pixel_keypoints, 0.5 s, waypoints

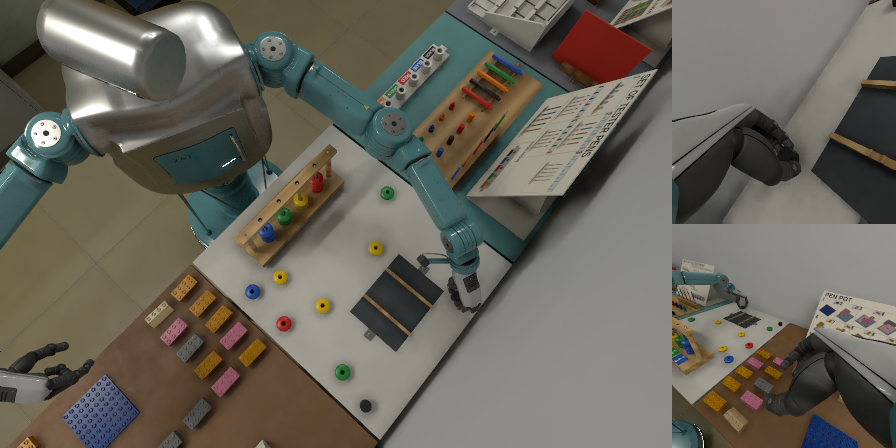R -489 247 766, 28 -22 93, 87 48 -15, 28, tips 15 17 124, 15 77 126, 6 43 74. L 302 183 1031, -1 30 95, -48 -84 26, 20, tips 15 -29 124, 21 -63 125, 4 -65 126. Base. Camera 1882, 1 -31 -95

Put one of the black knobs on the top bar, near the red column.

R174754500228684501250707500t500500500i500500500m500500500 L629558401609567411615582414t501485496i499509497m500507497 B500500500
